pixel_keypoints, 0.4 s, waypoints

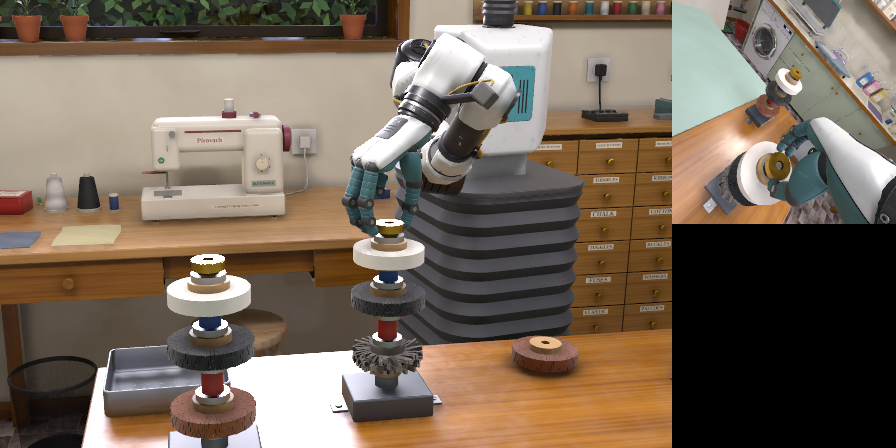R 67 -3 1151, 0 97 25, -87 12 -47, 39, tips 15 19 124, 24 73 126, 6 74 125, -10 40 66, -21 39 59. Base. Camera 551, 0 -97 -25

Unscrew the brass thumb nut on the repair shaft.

R551360500566491499532499501t500499500i500492500m500493501r500500500l500500500 B500500500
